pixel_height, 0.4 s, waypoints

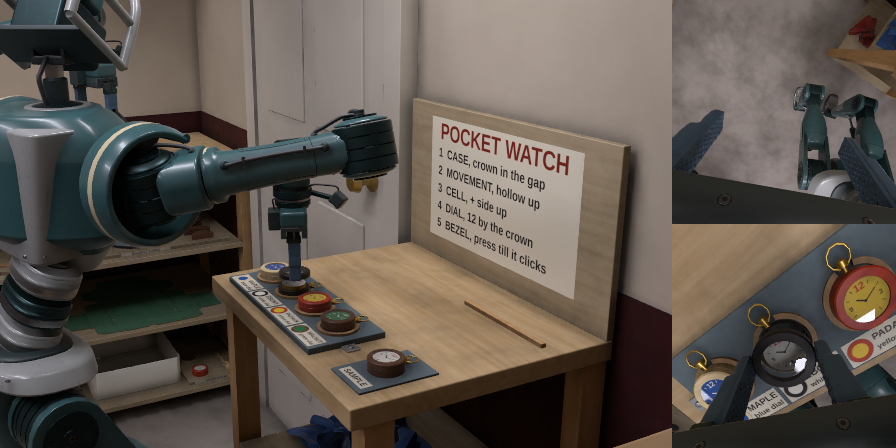R -81 505 1406, 0 100 0, 7 0 -100, 57. L -498 275 1682, 0 100 0, 70 0 -72, 110. Base. Camera 564, 0 29 96, 100 1 0

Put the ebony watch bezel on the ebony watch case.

R293276043500500500489 L097120289
